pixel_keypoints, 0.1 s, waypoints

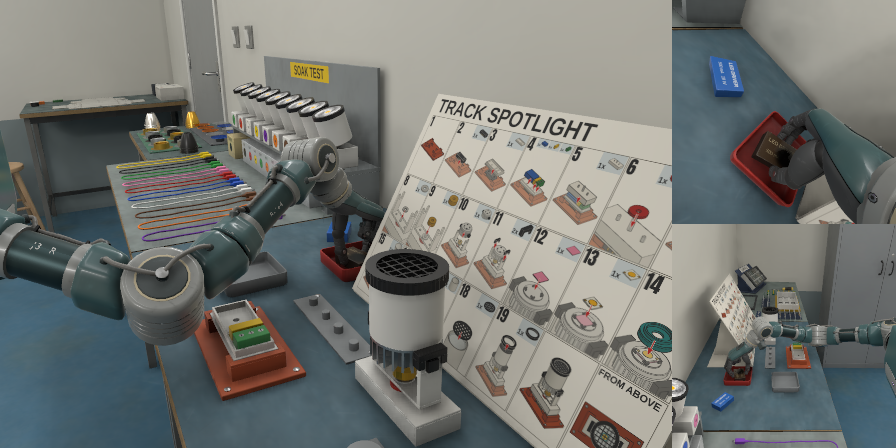R 39 54 1009, 3 94 34, 79 -23 56, 40, tips 15 17 124, 24 72 126, 6 72 125, -10 43 56, -22 42 51. Base. Camera 422, -3 -94 -34

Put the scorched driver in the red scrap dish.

R519450500506550499534536502t500500500i500502500m500502500r500499500l500500500 B500500500
